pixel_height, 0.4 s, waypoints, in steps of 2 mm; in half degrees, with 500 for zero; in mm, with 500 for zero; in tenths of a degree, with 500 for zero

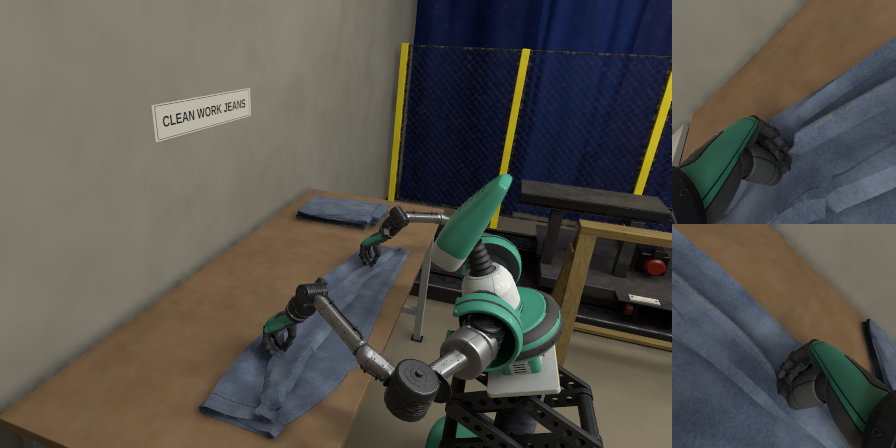R 162 797 1515, 8 100 -4, -91 9 40, 0, tips 16 46 120, 21 58 124, 4 59 123, -13 59 122, -28 61 109. L -113 794 1008, 8 100 -3, 93 -8 -36, 0, tips 16 -44 121, 21 -58 124, 4 -58 124, -13 -57 122, -28 -59 110. Base. Camera 1620, 1 39 92, 100 -4 0

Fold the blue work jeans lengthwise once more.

R370264412t503520490i499485495m501495498r500497500l500497500 L283347413500500500501t502488495i500510497m500504499r500503500l500503500
